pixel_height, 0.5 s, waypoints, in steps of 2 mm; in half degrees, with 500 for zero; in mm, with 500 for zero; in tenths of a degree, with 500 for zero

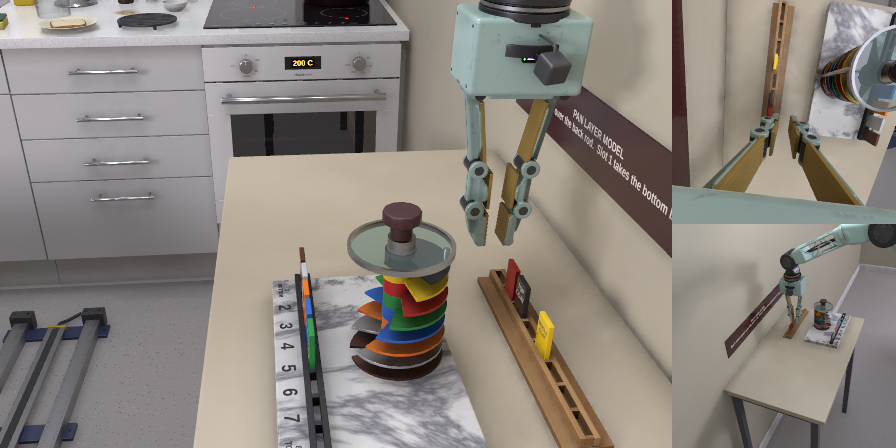R 182 380 719, -2 100 0, -100 -2 -9, 20. Base. Camera 1377, 0 47 88, 100 0 0

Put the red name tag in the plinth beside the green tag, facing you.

R517237488500500497500 B500500500
